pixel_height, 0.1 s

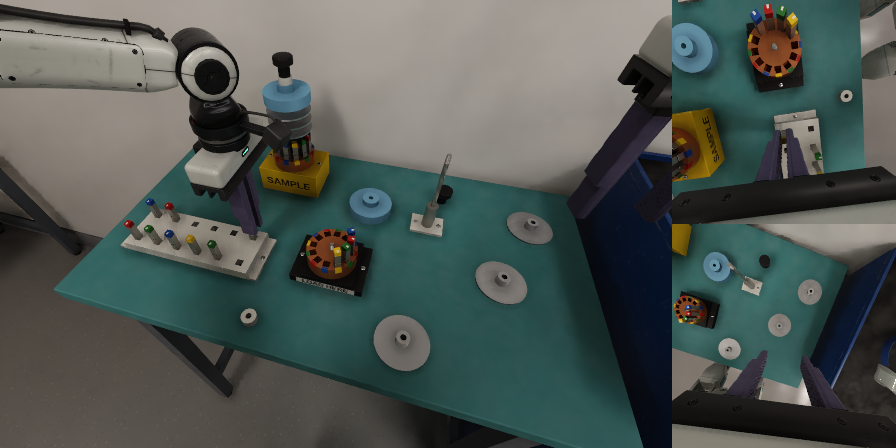R 295 234 233, 0 100 0, 100 0 -8, 60. L -144 400 354, 0 100 0, -28 0 -96, 9. Base. Head 5 49. Camera 461, 0 75 66, 100 0 0

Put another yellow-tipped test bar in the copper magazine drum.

L248211089500502500491 B500500500
